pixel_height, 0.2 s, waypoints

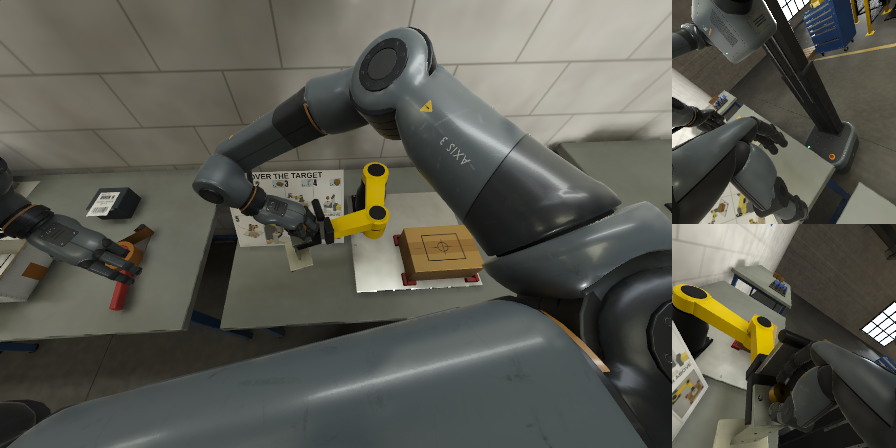R -93 497 297, 12 99 4, 98 -11 -18, 27, tips 17 25 124, 26 69 124, 6 68 124, -13 40 66. L -487 470 177, 2 100 -1, -95 2 31, 77, tips 17 0 124, 28 -93 125, 6 -93 125, -13 -41 66. Base. Head -13 58. Camera 823, 0 85 53, 100 0 0

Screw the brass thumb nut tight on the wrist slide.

R299227326506548502493t501507499i500498500m500495500r500500500 L113268353500501500499t500500500i500499500m500500500r500500499 B500500500 E502499
